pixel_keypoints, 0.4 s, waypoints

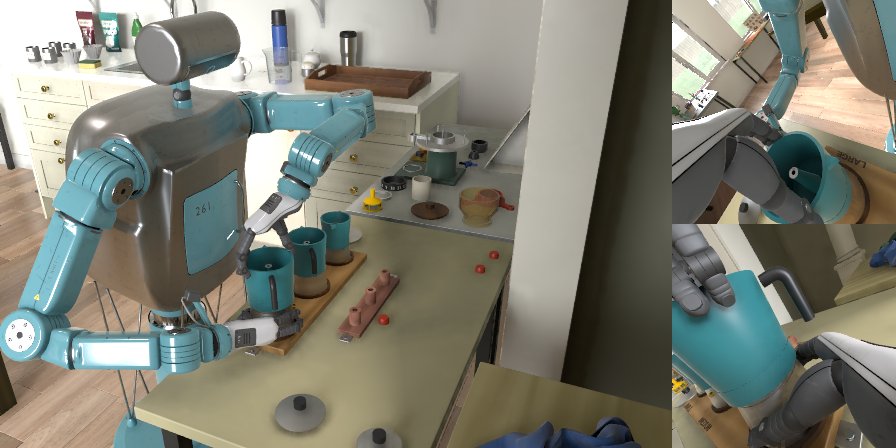R -130 184 1222, 19 -14 97, 98 6 -18, 85, tips 16 -2 125, 24 97 126, 7 99 125. L -134 71 1172, 1 90 44, 78 -29 56, 96, tips 16 12 123, 20 -103 125, 4 -97 126. Base. Camera 740, -2 -90 -44

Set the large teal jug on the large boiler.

R416662500413632499456638501t501543498i499481502m498476499 L426467503456553471405551534t500493502i500503501m500503500
